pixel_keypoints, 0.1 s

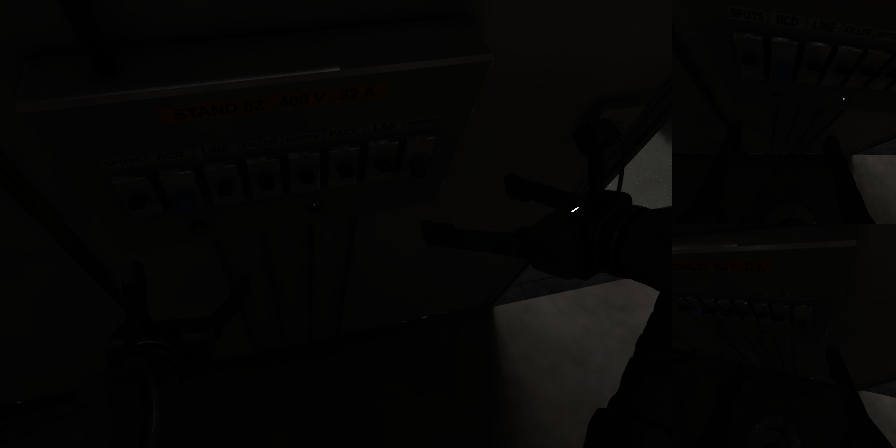R 172 -18 531, -43 -18 88, 84 -44 32, 124. L -195 89 581, -10 -29 95, 99 -5 9, 124. Camera 1769, 4 -54 -84

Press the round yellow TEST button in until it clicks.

done
